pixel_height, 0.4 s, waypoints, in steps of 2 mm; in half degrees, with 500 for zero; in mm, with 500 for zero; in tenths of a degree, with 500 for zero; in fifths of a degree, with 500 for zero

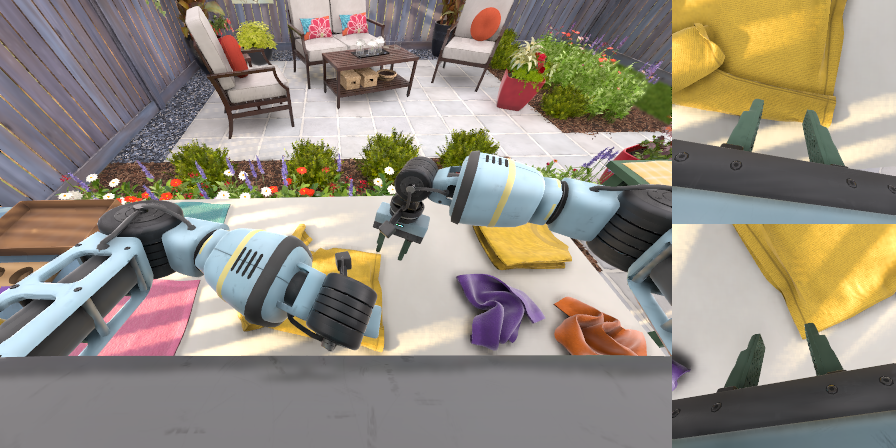R 138 496 308, -9 98 -17, -91 -1 42, 46. L 22 487 141, 7 97 23, 97 -1 -23, 45. Base. Head 0 52. Camera 1363, 0 78 62, 100 0 0

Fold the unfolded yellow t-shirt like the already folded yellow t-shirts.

R379250412495462505500 L385343414504487504500 B500500500 E501500
